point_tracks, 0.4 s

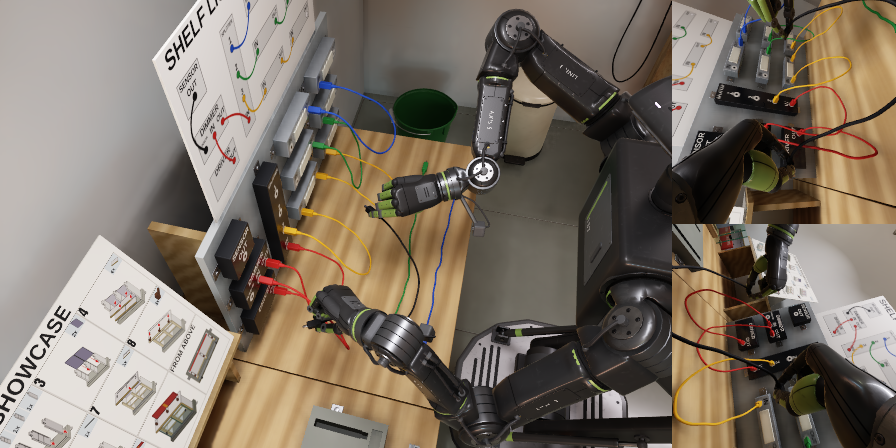R 88 -24 1116, -69 19 70, -67 19 -72, 0, tips 15 37 124, 16 59 126, 7 45 63, -10 43 56, -22 42 50. L -31 183 998, -58 48 66, 23 87 -44, 0, tips 15 -37 124, 16 -58 126, 7 -45 63, -10 -43 55, -22 -42 50. Base. Camera 1066, -5 -60 -80
0: (423.1, 199.0, 1.032)
1: (379.8, 210.7, 1.123)
2: (373.9, 212.4, 1.109)
3: (0.015, 0.037, 0.124)
4: (0.016, 0.059, 0.126)
5: (0.007, 0.045, 0.063)
6: (-0.010, 0.043, 0.056)
7: (-0.022, 0.042, 0.050)
10: (357.4, 295.3, 0.919)
11: (319.8, 325.7, 0.993)
12: (317.5, 315.6, 1.002)
13: (0.015, -0.037, 0.124)
14: (0.016, -0.058, 0.126)
15: (0.007, -0.045, 0.063)
16: (-0.010, -0.043, 0.055)
17: (-0.022, -0.042, 0.050)
base: (0.000, 0.000, 0.000)

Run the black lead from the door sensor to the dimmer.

0: (404.5, 204.7, 1.023)
1: (356.0, 224.9, 1.092)
2: (352.0, 227.5, 1.075)
3: (0.021, 0.069, 0.108)
4: (0.021, 0.028, 0.110)
7: (-0.021, 0.041, 0.051)
10: (336.0, 300.1, 0.907)
11: (299.0, 316.8, 0.995)
12: (299.8, 306.3, 1.003)
13: (0.019, -0.067, 0.110)
14: (0.022, -0.028, 0.110)
15: (0.007, -0.044, 0.063)
17: (-0.022, -0.042, 0.051)
